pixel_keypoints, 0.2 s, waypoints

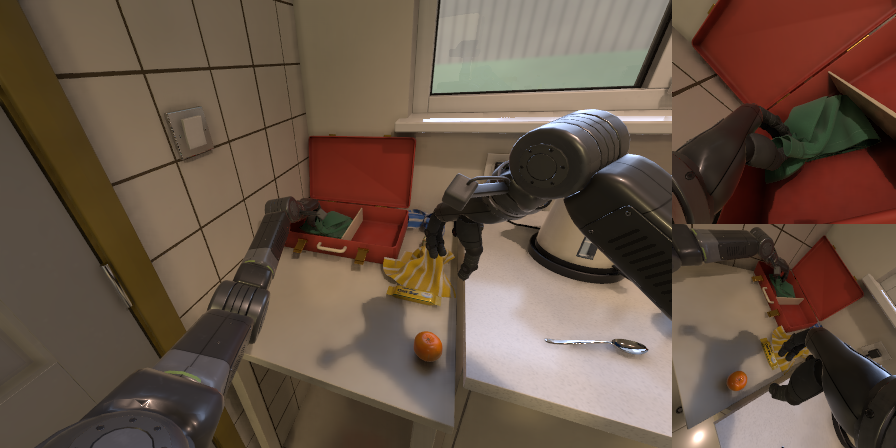R 184 58 442, 7 87 50, -32 -45 83, 46, tips 15 17 124, 24 77 125, 6 78 125, -10 40 66, -21 39 60. L -67 -3 933, 18 59 79, -24 80 -54, 1, tips 16 -41 123, 23 -58 125, 6 -57 124, -10 -43 56, -22 -42 51. Base. Head 42 25. Camera 1337, -7 -86 -50

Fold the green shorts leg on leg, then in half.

R624450501626570505601537496t500500500i500500500m500500500l500500500 L470463499479501499479497493t501485494i498510496m499507497r500500500l500500500 B500500500
